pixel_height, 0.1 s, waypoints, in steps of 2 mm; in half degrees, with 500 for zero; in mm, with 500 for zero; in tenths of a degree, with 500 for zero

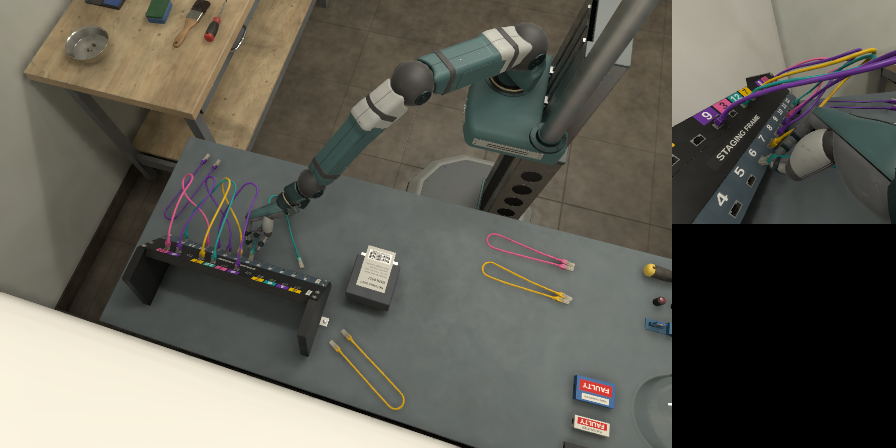R -285 1179 421, -27 57 -78, -95 -1 32, 0, tips 15 37 124, 16 56 126, 6 44 72. Base. Camera 2090, -5 93 38, 100 5 0

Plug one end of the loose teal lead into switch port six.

R253245455500500500500t501506498i502491497m500500497 B500500500
